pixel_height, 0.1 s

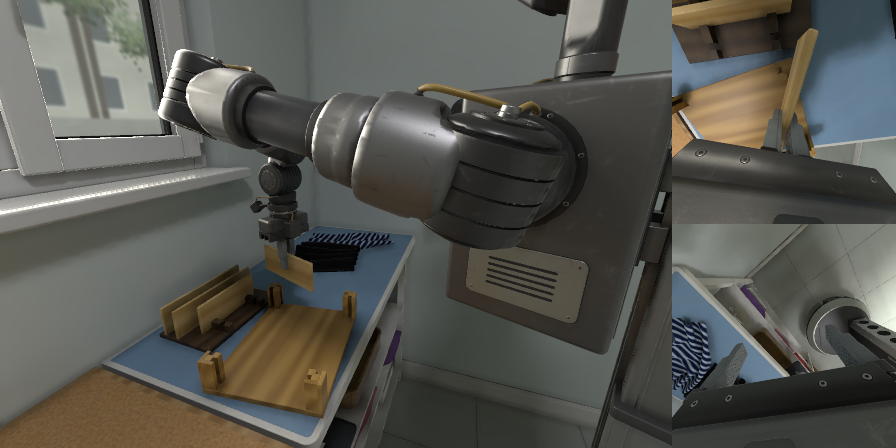R 394 245 1003, 0 100 0, 70 0 -71, 110. L -126 309 691, 0 100 0, 70 0 71, 8. Base. Camera 456, -1 29 96, 100 2 0

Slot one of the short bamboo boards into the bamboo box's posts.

R455203211 L295261149500478500492 B500500500
